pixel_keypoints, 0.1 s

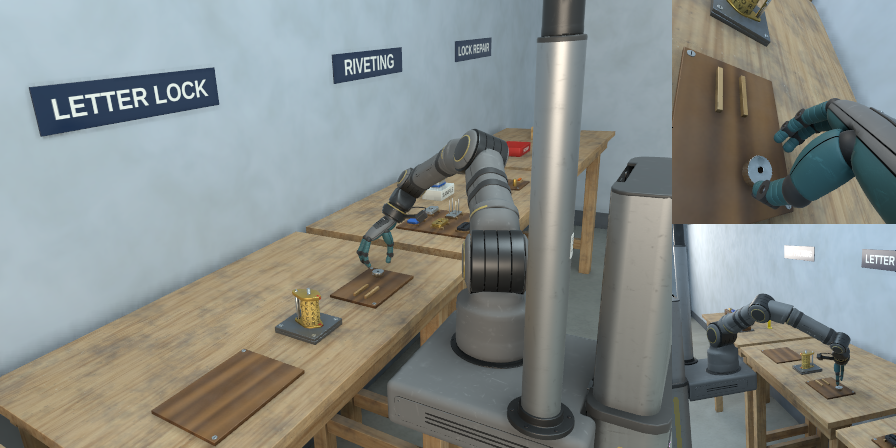R 108 94 1404, 7 95 31, -96 14 -22, 42, tips 13 12 104, 20 67 105, 5 67 105. Base. Camera 595, -7 -95 -32

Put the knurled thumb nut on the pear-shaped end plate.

R539489503551552502531557503t500504500i500498499m500498499 B500500500
